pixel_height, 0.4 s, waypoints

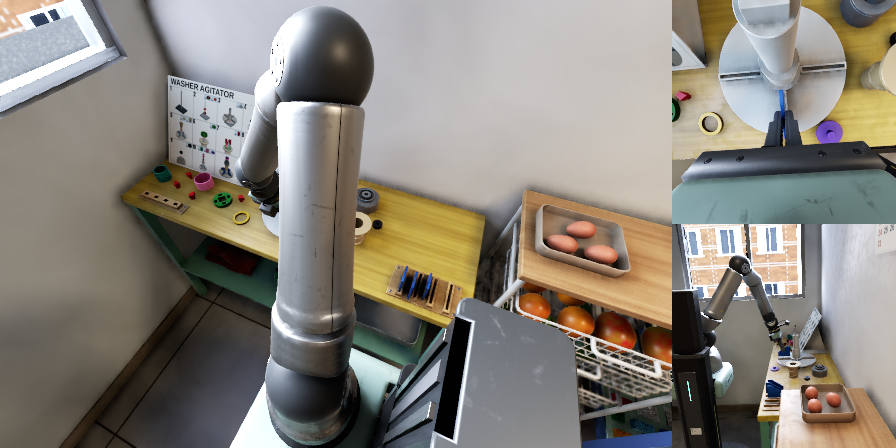R -137 620 547, 14 94 31, 92 0 -40, 4. Camera 712, 0 77 63, 100 0 0

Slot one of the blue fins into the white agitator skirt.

R285214085500500500496
